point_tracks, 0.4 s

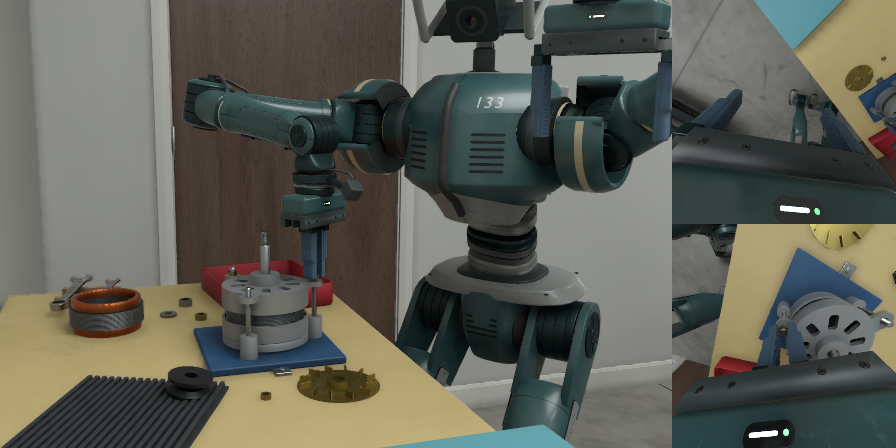R -34 72 1143, -1 99 16, -55 13 -82, 12. L 266 -98 743, -1 99 17, -78 -11 61, 110. Base. Camera 381, 1 -99 -17
0: (313.1, 192.5, 1.124)
1: (318.9, 267.1, 1.156)
2: (307.0, 270.8, 1.130)
10: (605.4, 3.5, 0.723)
11: (536.4, 124.4, 0.782)
12: (665.2, 128.0, 0.703)
base: (0.000, 0.000, 0.000)

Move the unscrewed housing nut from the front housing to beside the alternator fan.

0: (313.1, 192.5, 1.124)
1: (311.8, 267.6, 1.153)
2: (314.4, 270.3, 1.134)
